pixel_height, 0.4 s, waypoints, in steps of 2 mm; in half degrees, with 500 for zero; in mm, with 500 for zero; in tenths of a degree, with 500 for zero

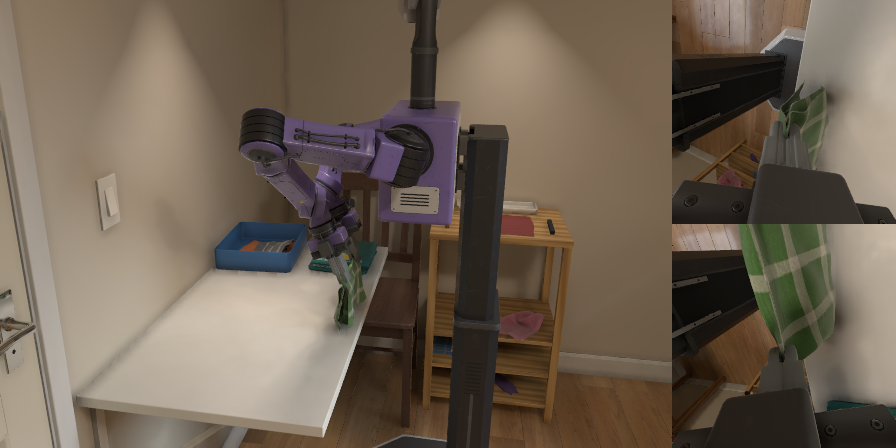R 51 606 1584, 37 92 -8, -90 38 23, 4. L 19 605 1438, 38 92 -8, -89 38 23, 4. Base. Camera 1526, 0 31 95, 100 0 0

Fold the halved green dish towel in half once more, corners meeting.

R370262453501500505502 L360283453502500505498 B500500500
